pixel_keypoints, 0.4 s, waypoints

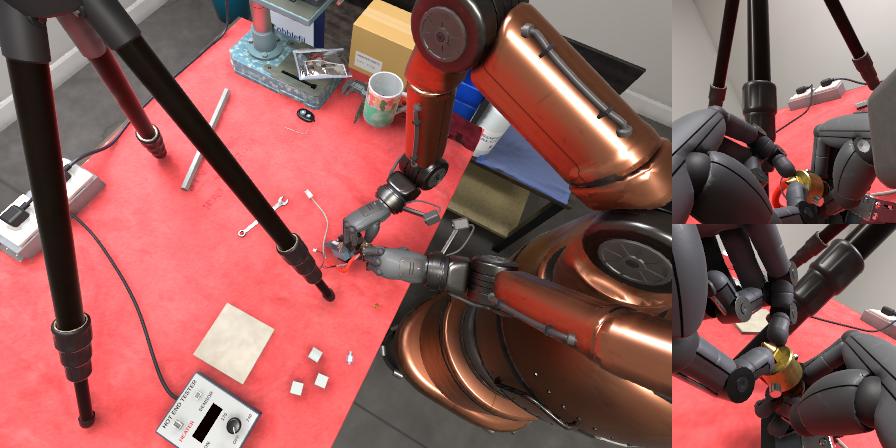R 39 63 690, -17 87 47, -93 2 -38, 0, tips 12 46 100, 17 32 101, 4 28 97, -8 37 47. L 60 48 646, -54 -14 83, 84 4 55, 2, tips 15 -26 91, 16 -45 91, 5 -36 55, -8 -34 49. Camera 1466, 6 -41 -91

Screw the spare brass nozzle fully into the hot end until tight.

R531464500524544499515544499t505519489i492483487m499497498r500499500 L577555501532538496527531501t500486494i502510494m500499498r499499499
